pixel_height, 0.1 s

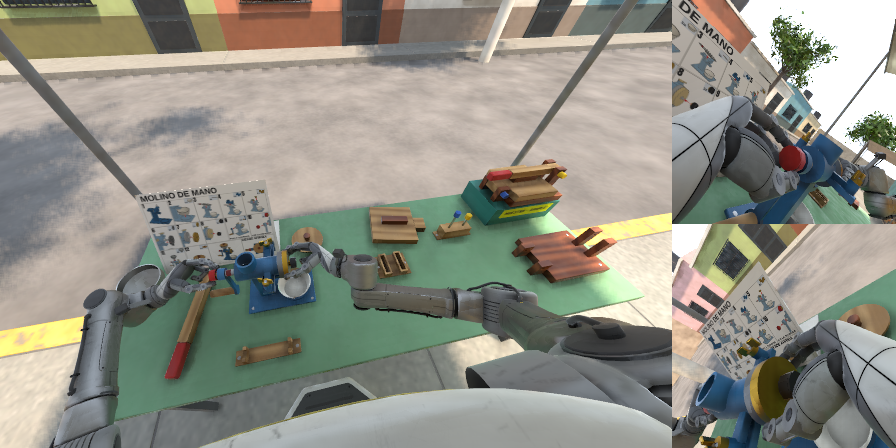R -144 591 356, -94 23 -24, -19 23 96, 76, tips 11 3 134, 26 95 135, 7 95 136, -11 47 60. L -359 598 314, 100 9 -4, -7 32 -95, 20, tips 15 -32 134, 25 -76 136, 5 -59 132, -11 -46 60. Base. Head -12 49. Camera 761, 0 76 65, 100 0 0

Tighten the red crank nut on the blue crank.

R287262170500500500505t500497500i500505500m500505500r500500502 L211275170501501500506t499504500i500496500m501492501r500500501 B500500500 E500500
